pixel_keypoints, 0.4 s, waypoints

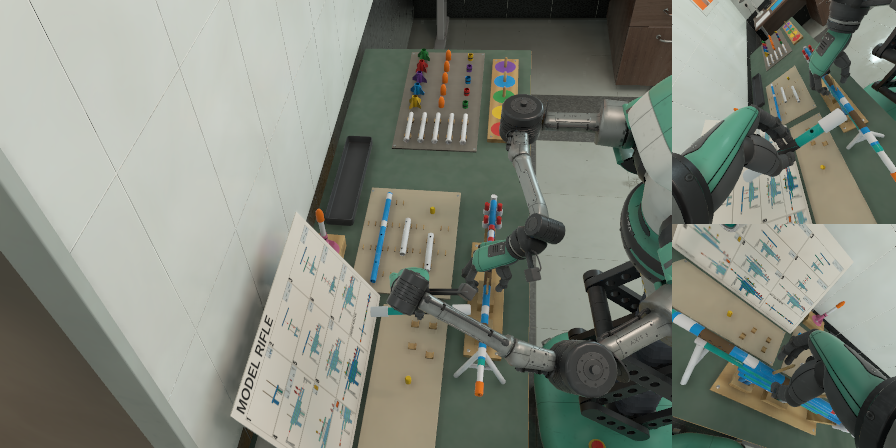R 343 142 1487, 12 66 74, -97 -8 23, 36, tips 15 21 124, 24 72 125, 6 73 125, -10 41 66, -22 40 59. L 170 169 1328, 12 67 73, -8 74 -67, 11, tips 15 -31 124, 23 -58 125, 6 -57 126, -9 -40 61, -20 -38 57. Base. Camera 2188, -12 -67 -74

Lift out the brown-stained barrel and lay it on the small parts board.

R651550509658599509638597508t500504500i500496500m500494500r500500500l500500499 L580568500582629503582616497t501489497i499504499m500506497r500500499l500499500 B500500500
